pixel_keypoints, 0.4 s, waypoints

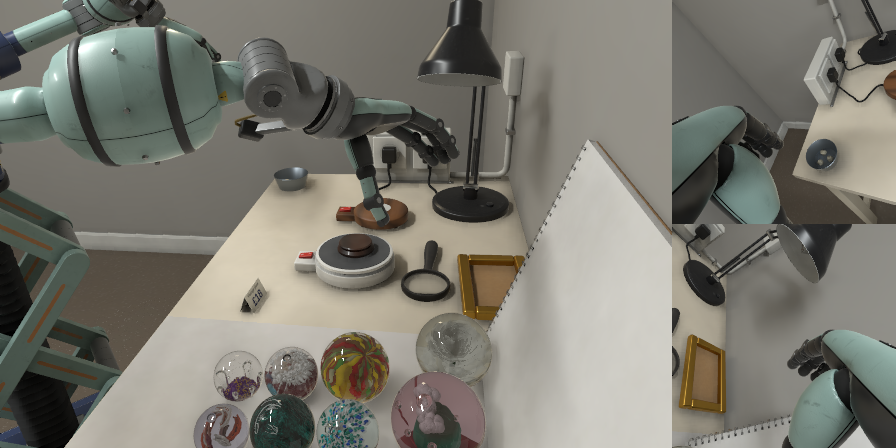R 90 -45 615, 53 80 29, 59 -59 55, 96, tips 15 -16 120, 21 111 121, 4 112 122, -12 112 119. L -311 -318 1121, 6 89 45, -83 30 -48, 96, tips 15 12 123, 21 -106 124, 4 -106 125, -13 -107 122. Camera 509, -6 -89 -45

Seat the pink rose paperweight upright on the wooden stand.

R525308449556487448604400456t500499499i500499500m500499501r500500500 L348196500
